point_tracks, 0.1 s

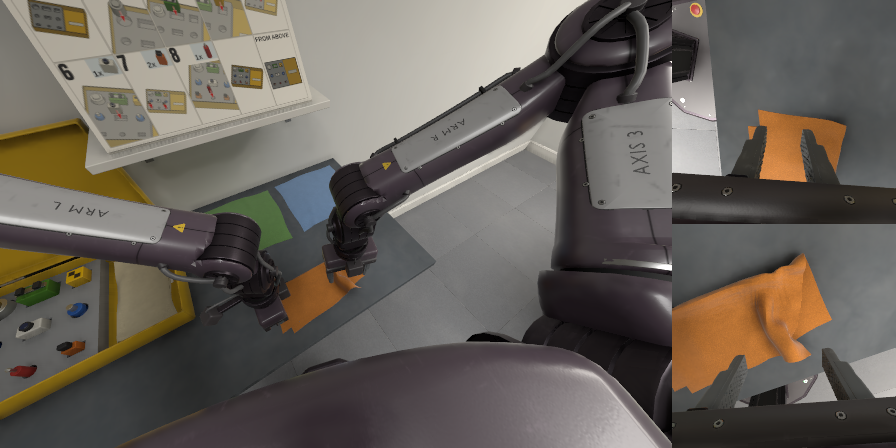R 29 123 559, 0 61 79, 97 -20 16, 76. L -139 203 519, 0 61 79, -50 -69 53, 34. Base. Head -15 52. Camera 598, 0 -61 -79
0: (348.9, 247.2, 0.464)
1: (327.9, 277.1, 0.552)
2: (364.5, 268.0, 0.567)
10: (261.5, 291.4, 0.424)
11: (270.9, 300.6, 0.534)
12: (279.2, 321.5, 0.505)
base: (0.000, 0.000, 0.000)
head: (-0.263, 0.906)

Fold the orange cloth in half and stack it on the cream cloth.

0: (350.2, 250.3, 0.465)
1: (329.8, 282.0, 0.548)
2: (364.7, 268.4, 0.571)
10: (262.9, 294.4, 0.429)
11: (272.0, 302.9, 0.538)
12: (280.1, 323.8, 0.509)
head: (-0.261, 0.907)
